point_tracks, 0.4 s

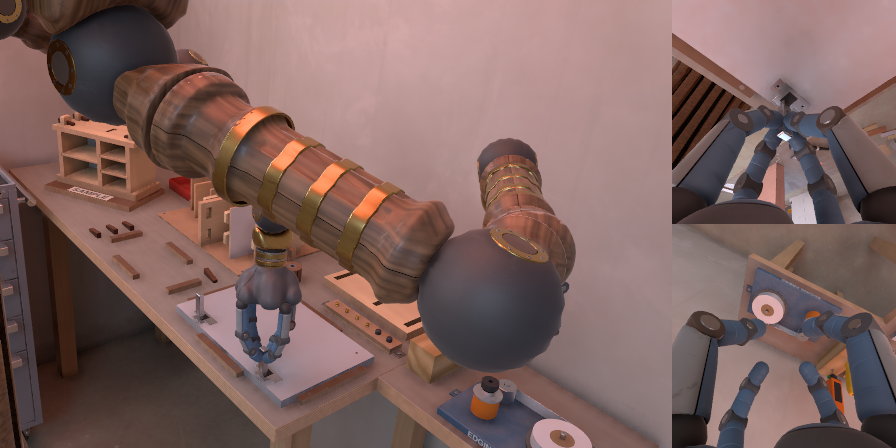R 289 164 999, 20 85 49, -33 -41 85, 65, tips 0 -43 179, 43 0 179, 0 43 179, -43 0 179. L -141 249 1233, -10 97 23, 75 -8 65, 5, tips 0 13 177, 14 -1 178, 0 -12 178, -15 0 178. Base. Camera 822, 10 -91 -41
0: (513.4, 264.6, 0.941)
1: (534.2, 342.2, 0.963)
2: (502.9, 312.4, 1.036)
3: (0.000, -0.043, 0.179)
4: (0.043, 0.000, 0.179)
5: (0.000, 0.043, 0.179)
6: (-0.043, 0.000, 0.179)
10: (267.1, 292.7, 1.206)
11: (267.8, 349.5, 1.242)
12: (257.1, 352.2, 1.225)
13: (0.000, 0.013, 0.177)
14: (0.014, -0.001, 0.178)
15: (0.000, -0.012, 0.178)
16: (-0.015, 0.000, 0.178)
base: (0.000, 0.000, 0.000)

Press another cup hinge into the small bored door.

0: (513.3, 264.6, 0.941)
1: (534.2, 342.2, 0.963)
2: (502.7, 312.4, 1.036)
3: (0.000, -0.042, 0.179)
10: (266.3, 298.0, 1.211)
11: (265.9, 354.7, 1.245)
12: (257.4, 356.9, 1.232)
13: (0.000, -0.026, 0.144)
14: (-0.040, 0.001, 0.120)
15: (0.001, 0.042, 0.119)
16: (0.039, -0.002, 0.123)
